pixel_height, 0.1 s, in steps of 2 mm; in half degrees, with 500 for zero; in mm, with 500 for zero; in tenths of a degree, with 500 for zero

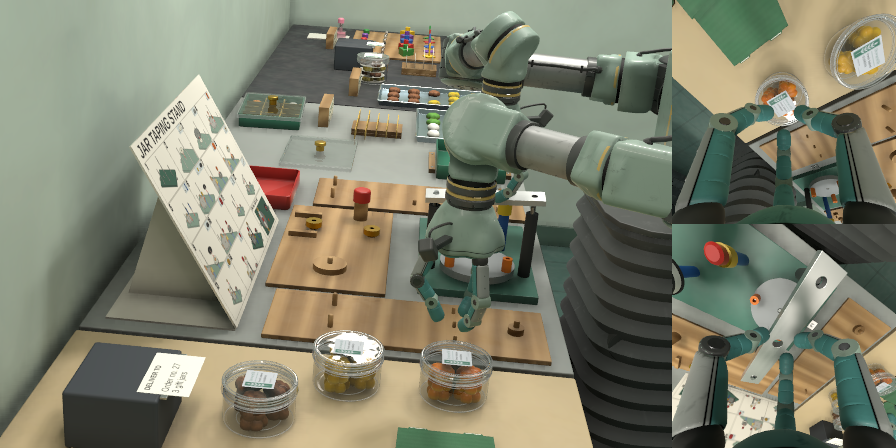R 274 525 1462, 0 100 0, -9 0 -100, 29, tips 0 -27 146, 16 13 144, -15 13 144. L 185 559 1100, 0 100 0, -99 0 12, 28, tips 0 22 147, 19 -11 146, -19 -11 146. Base. Camera 1462, 2 38 93, 100 -6 0

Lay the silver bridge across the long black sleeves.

R488190469500500500485t500511497i496494498m504494498 L455312452500500500499t500500500i500500500m500500500 B500500500
